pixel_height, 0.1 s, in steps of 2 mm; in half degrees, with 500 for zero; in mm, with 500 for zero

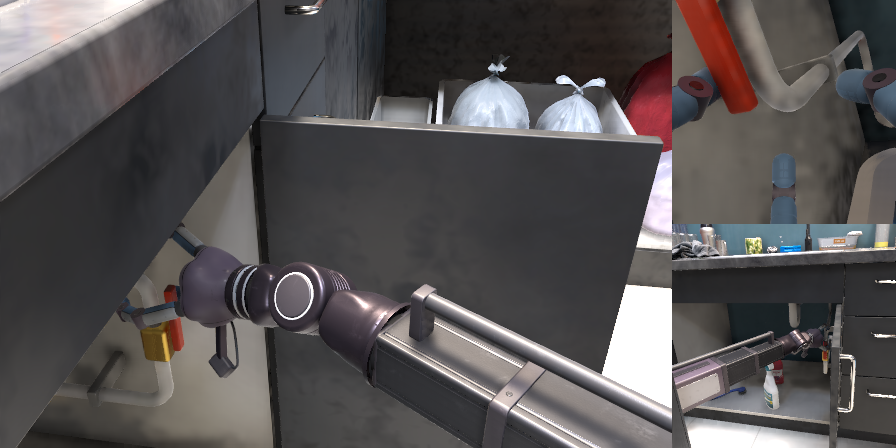R -228 461 653, -83 25 50, -49 -75 -44, 75, tips 0 -47 147, 39 22 147, -39 22 147. Camera 1005, 0 51 86, 100 1 0

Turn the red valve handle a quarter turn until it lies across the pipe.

R145289271503497497499t500502500i500500500m500500500
